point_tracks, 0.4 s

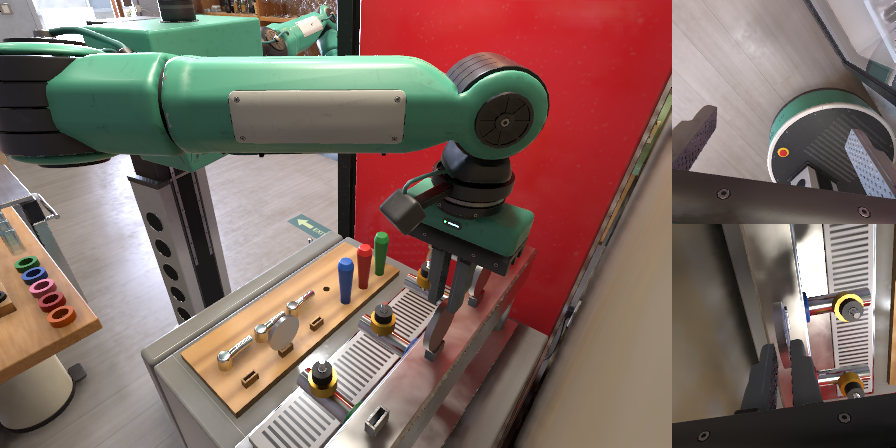R 122 79 412, 0 84 55, -75 -36 56, 12. L 58 -181 1373, 1 84 54, 2 54 -84, 110. Base. Camera 1431, -1 -84 -55
0: (465.6, 200.1, 0.347)
1: (458.5, 301.1, 0.403)
2: (432.4, 287.7, 0.421)
10: (351.0, 142.8, 1.308)
11: (351.5, 181.8, 1.318)
12: (349.7, 166.7, 1.428)
base: (0.000, 0.000, 0.000)

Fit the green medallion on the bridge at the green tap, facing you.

0: (424.9, 184.4, 0.363)
1: (426.3, 285.1, 0.417)
2: (397.3, 270.2, 0.439)
10: (351.0, 142.9, 1.309)
11: (351.6, 181.8, 1.318)
12: (349.7, 166.8, 1.428)
